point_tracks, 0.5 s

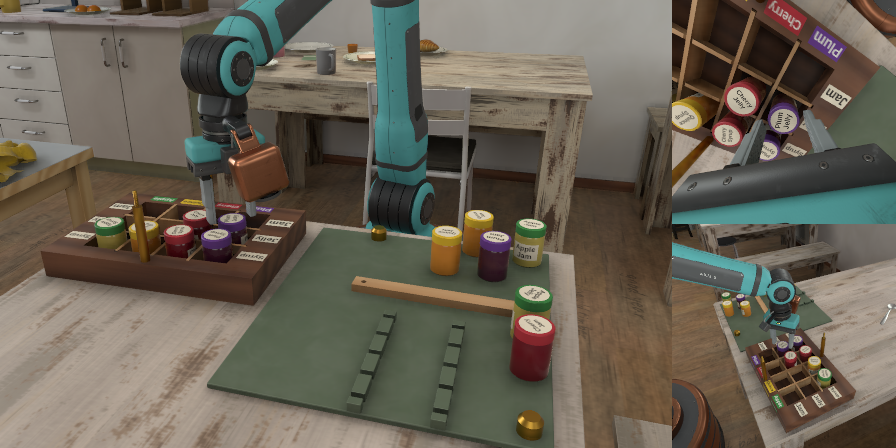R -163 -20 961, 1 91 42, 89 -20 41, 54. Camera 467, -1 -91 -42
0: (223.8, 135.9, 0.911)
1: (207.3, 214.9, 0.946)
2: (252.7, 206.0, 0.976)

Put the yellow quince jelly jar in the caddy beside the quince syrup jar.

0: (279.1, 111.3, 0.880)
1: (257.5, 193.7, 0.916)
2: (307.5, 185.4, 0.945)
